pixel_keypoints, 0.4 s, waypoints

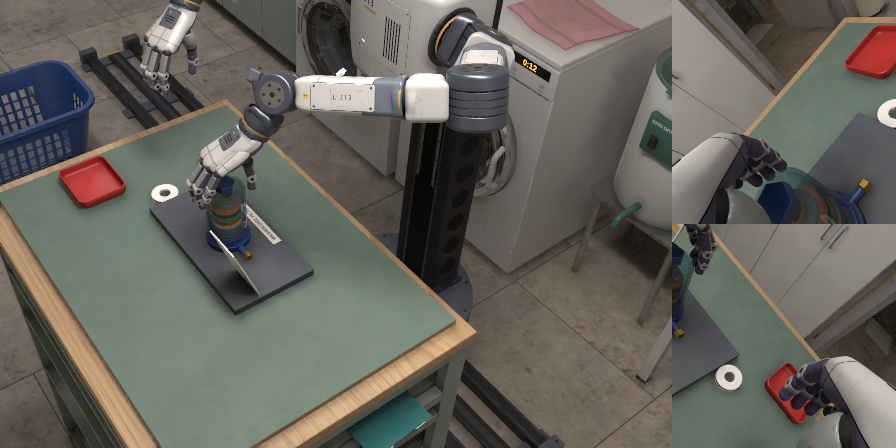R -312 -289 1581, -3 72 70, -56 57 -61, 67, tips 15 6 124, 21 88 125, 4 88 125, -12 89 122, -28 91 109. L -199 -63 1438, -2 72 69, 94 -22 26, 81, tips 15 1 125, 21 -95 125, 3 -94 125, -12 -95 122, -28 -96 107. Base. Camera 2024, 3 -72 -70

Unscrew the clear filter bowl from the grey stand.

R335200500358265501326297499t500499500i500501500m500500500r500500500l500500500 L384368499416457483362438515t499500500i500499500m500500500r500500500l500499500 B500500500
